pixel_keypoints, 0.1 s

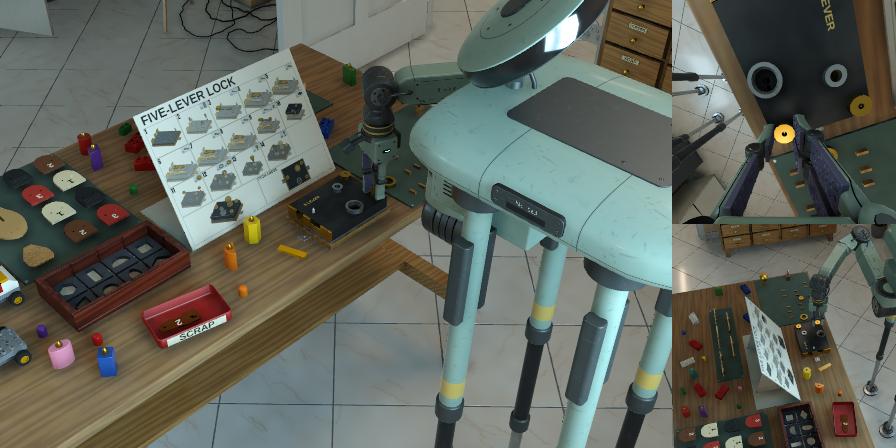R 87 -79 1846, 1 78 63, -40 -57 72, 23. Base. Camera 1960, 0 -78 -63

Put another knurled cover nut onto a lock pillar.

R540376500538452501539439499 B500500500
